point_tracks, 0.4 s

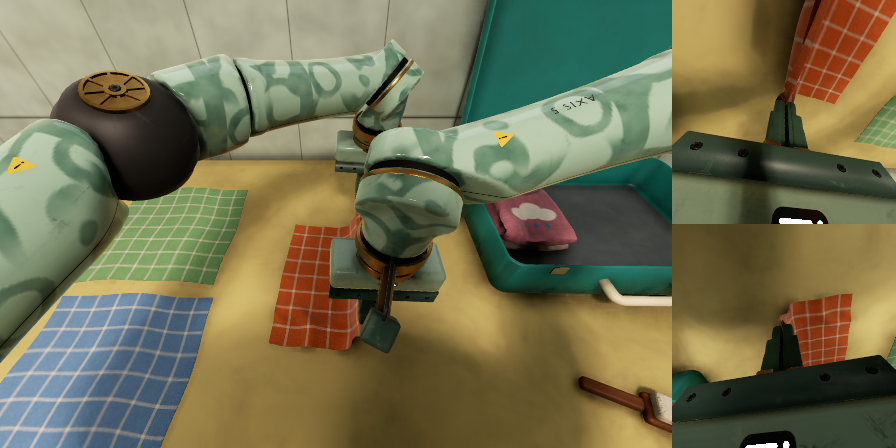R 42 114 380, -8 69 72, -100 -5 -6, 2. L 48 -51 541, -7 62 78, -100 -6 -5, 2. Base. Head 0 46. Camera 1256, 0 -69 -72
0: (386.8, 255.0, 0.294)
1: (376.1, 312.6, 0.381)
2: (359.4, 312.0, 0.380)
10: (372.9, 139.6, 0.447)
11: (355.6, 194.7, 0.540)
12: (367.5, 195.4, 0.541)
base: (0.000, 0.000, 0.000)
head: (0.002, 0.805)

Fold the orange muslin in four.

0: (347.9, 250.1, 0.308)
1: (352.3, 307.4, 0.394)
2: (337.3, 307.8, 0.394)
10: (349.4, 141.5, 0.457)
11: (341.6, 195.4, 0.551)
12: (352.4, 195.2, 0.551)
